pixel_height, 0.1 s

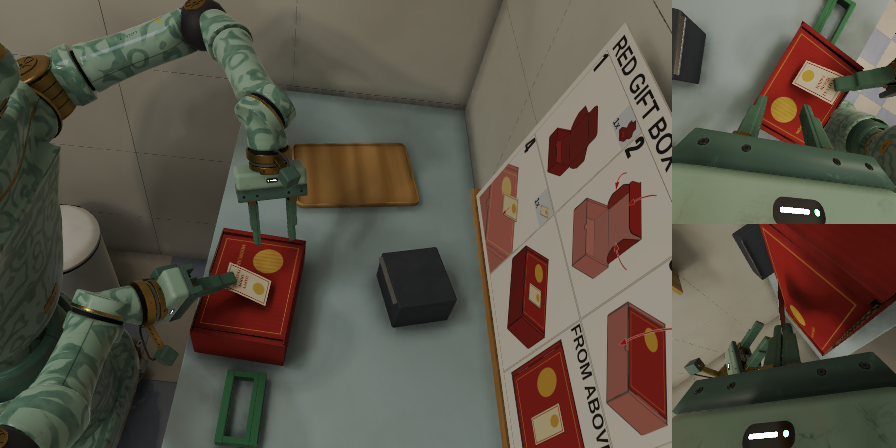R -104 794 515, 77 32 54, -42 91 6, 0. L -32 759 590, 10 90 -42, -97 1 -22, 47. Base. Camera 919, 7 77 63, 100 -9 0

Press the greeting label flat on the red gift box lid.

R229281117500500500499 L272240154500500500460 B500500500
